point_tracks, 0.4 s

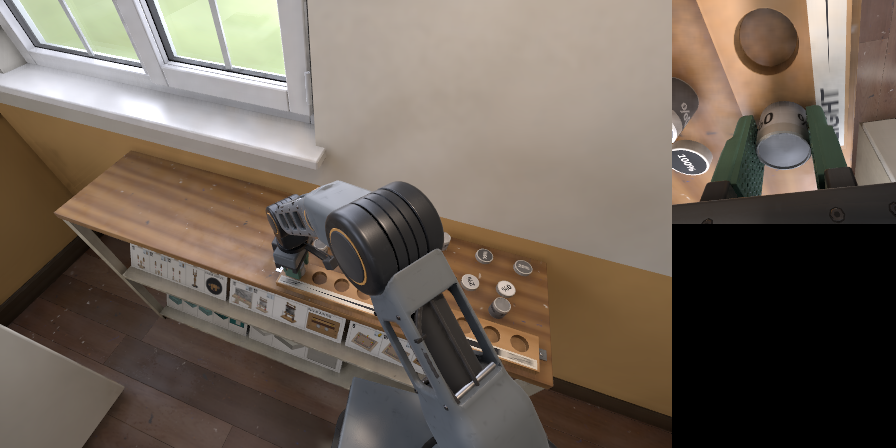R -96 104 795, 0 64 77, -34 72 -60, 35. Base. Camera 718, 0 -64 -77
0: (290.9, 235.5, 0.703)
1: (300.6, 256.4, 0.812)
2: (291.4, 274.2, 0.779)
base: (0.000, 0.000, 0.000)

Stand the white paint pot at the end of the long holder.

0: (291.1, 236.8, 0.707)
1: (302.2, 254.5, 0.821)
2: (289.9, 278.5, 0.777)
